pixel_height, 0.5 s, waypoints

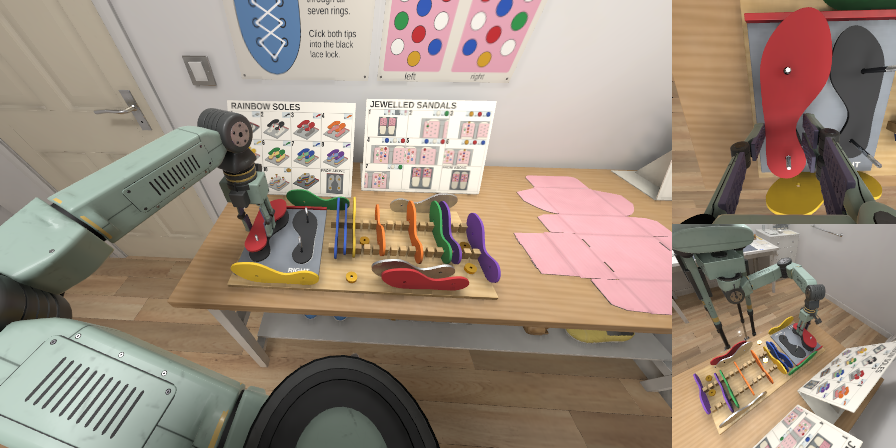R -200 414 410, 0 100 0, 100 0 -8, 46. Base. Head 3 45. Camera 496, 0 71 71, 100 0 0

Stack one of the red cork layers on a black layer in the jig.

R260231055500500500491 B500500500
